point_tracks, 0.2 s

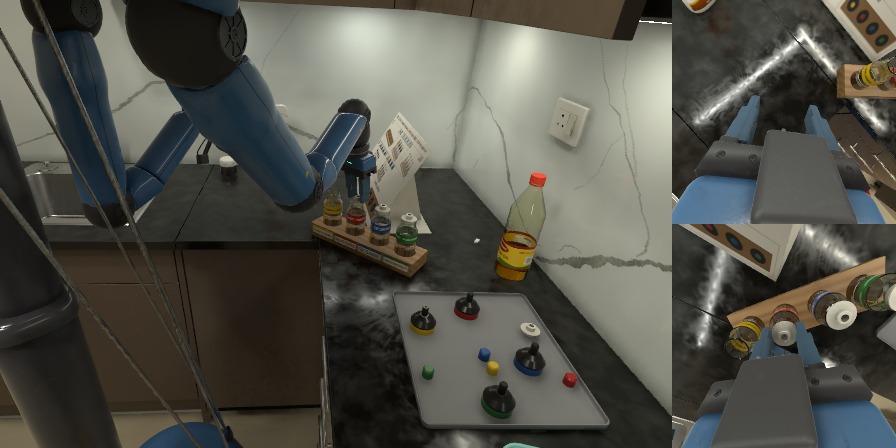R 60 -79 1108, 8 81 58, 69 38 -62, 34. L -250 -172 1181, 40 51 76, 70 37 -61, 66. Base. Camera 616, 5 -88 -48
0: (355.2, 153.3, 1.039)
1: (350.3, 190.5, 1.125)
2: (364.8, 197.2, 1.092)
10: (222.4, 135.3, 1.089)
11: (256.7, 167.6, 1.154)
12: (239.6, 159.1, 1.207)
base: (0.000, 0.000, 0.000)

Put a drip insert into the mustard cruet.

0: (358.0, 143.7, 1.022)
1: (352.8, 182.2, 1.109)
2: (367.5, 188.8, 1.075)
10: (222.5, 135.3, 1.089)
11: (256.8, 167.6, 1.154)
12: (239.7, 159.1, 1.207)
